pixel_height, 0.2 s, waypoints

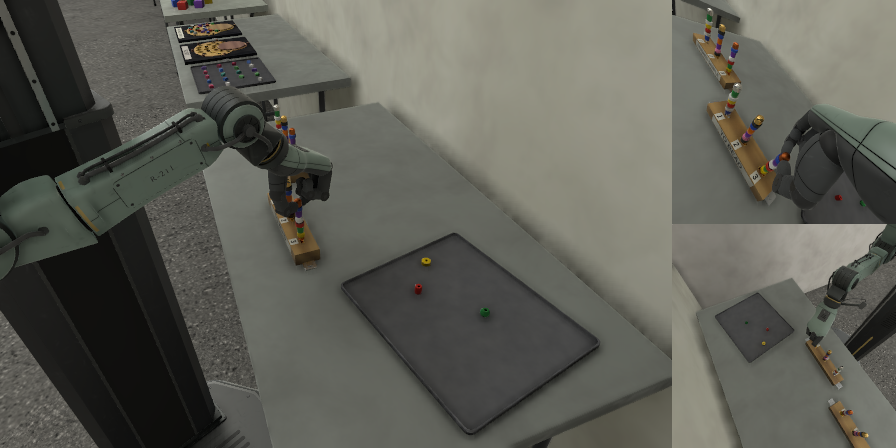R -80 491 688, -1 100 0, 70 1 72, 3, tips 21 39 129, 25 68 130, 8 54 76, -13 50 68. Base. Camera 594, -2 61 79, 100 3 0

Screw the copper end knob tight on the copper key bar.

R300210098500524499497t504519490i502483489m500500500r499502499 B500500500
